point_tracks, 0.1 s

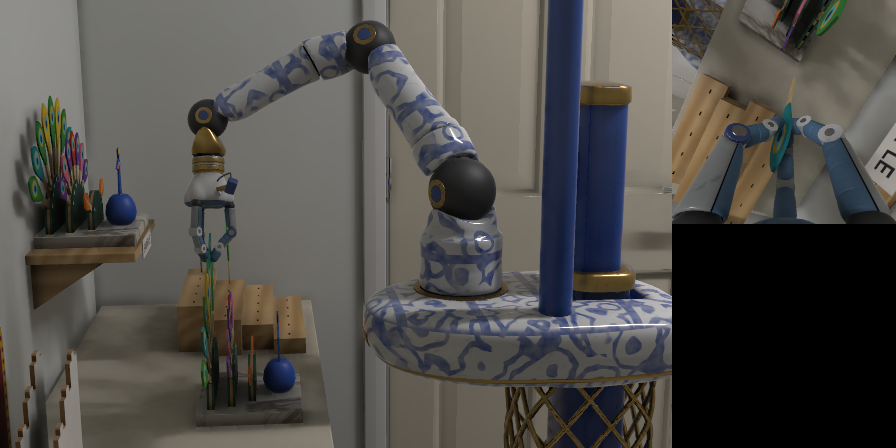R -231 56 1803, 2 99 -11, -100 2 -7, 0, tips 0 -7 146, 5 6 144, -4 5 145. Base. Camera 1394, -1 -98 -20
0: (207.5, 188.5, 1.816)
1: (213.6, 253.7, 1.803)
2: (202.5, 253.8, 1.802)
3: (0.000, -0.007, 0.146)
4: (0.005, 0.006, 0.144)
5: (-0.004, 0.005, 0.145)
base: (0.000, 0.000, 0.000)

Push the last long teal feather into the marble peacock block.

0: (212.4, 201.0, 1.789)
1: (229.8, 265.8, 1.762)
2: (194.3, 266.3, 1.757)
3: (0.000, 0.025, 0.122)
4: (-0.027, -0.016, 0.110)
5: (0.029, -0.016, 0.109)
